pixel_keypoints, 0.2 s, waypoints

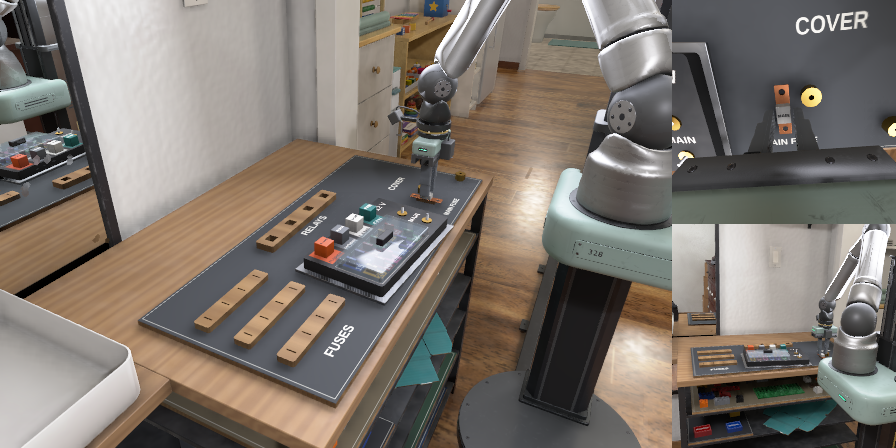R 198 -79 1107, 0 87 49, 47 -43 77, 22. Base. Camera 521, 0 -87 -49

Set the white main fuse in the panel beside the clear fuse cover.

R595372504 B500500500
